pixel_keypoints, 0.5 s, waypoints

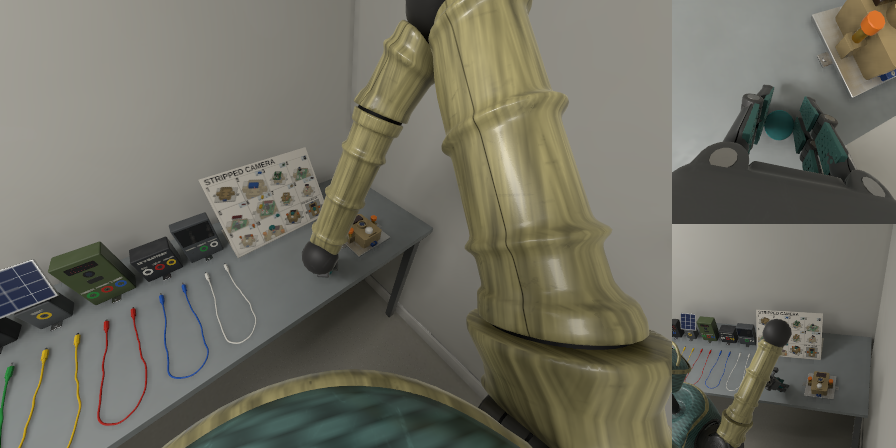R -32 131 759, 3 24 97, 100 3 -3, 38. Base. Head -14 42. Camera 653, 0 -74 -67

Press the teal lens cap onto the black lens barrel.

R497508462491519468505520468 B500500500
